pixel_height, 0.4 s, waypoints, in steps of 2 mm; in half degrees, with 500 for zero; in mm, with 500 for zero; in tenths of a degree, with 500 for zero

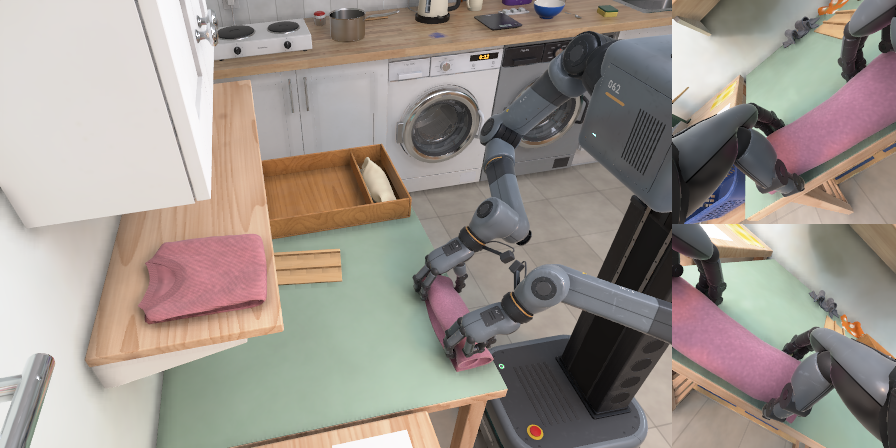R 212 857 765, -5 100 -4, -98 -6 -18, 74, tips 17 2 124, 28 91 125, 6 92 125, -13 40 67. L 247 857 605, -7 100 3, 98 6 19, 68, tips 17 -5 124, 28 -90 125, 6 -89 125, -13 -40 67. Base. Camera 1699, -3 64 77, 100 5 0

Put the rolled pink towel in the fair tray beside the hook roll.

R442289421499500504484t500509500i500494500m500492500r500500500 L470344421499500503488t500494500i499507500m500508500r500500500 B500500500
